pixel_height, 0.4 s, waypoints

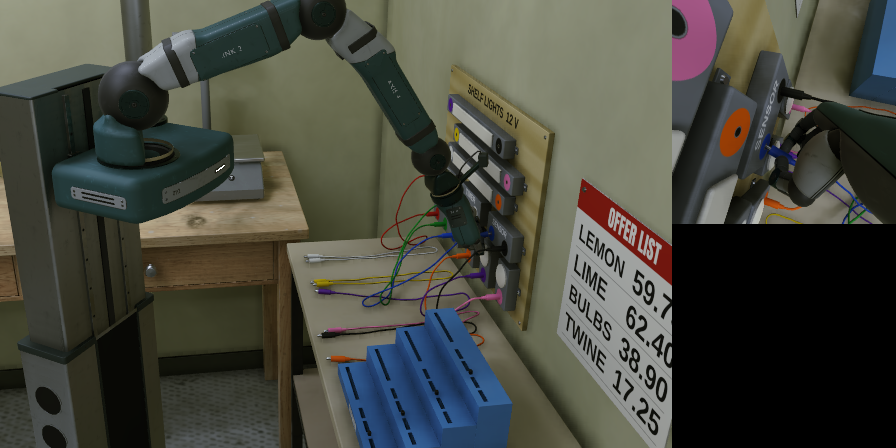R 315 666 1441, 47 58 66, 10 71 -69, 0, tips 17 36 106, 19 55 108, 7 45 63. Base. Camera 854, 1 41 91, 100 -2 0

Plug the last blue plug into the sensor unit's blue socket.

R481236191501500499500t503521486i504479483m500500500 B500500500
